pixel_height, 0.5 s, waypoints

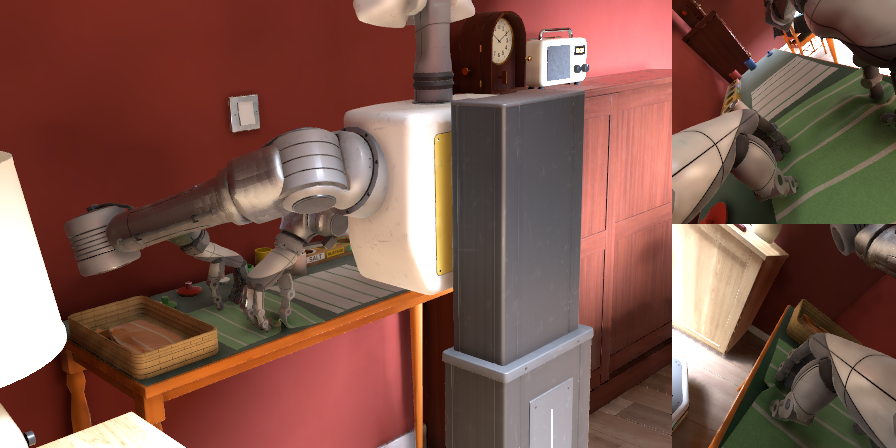R -156 580 1525, 0 100 0, -79 0 -62, 27, tips 14 25 135, 25 68 135, 7 67 135, -12 66 131. L -258 580 1664, 0 100 0, -77 0 -64, 34, tips 14 -25 135, 25 -78 136, 6 -73 135, -12 -71 131. Base. Camera 596, -1 24 97, 100 4 0

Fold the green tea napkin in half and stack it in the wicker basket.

R271323013499500500487t501504499i500491500m500490500r500490500 L229302013500500500485t502490500i500502500m500508501r500510500 B500500500
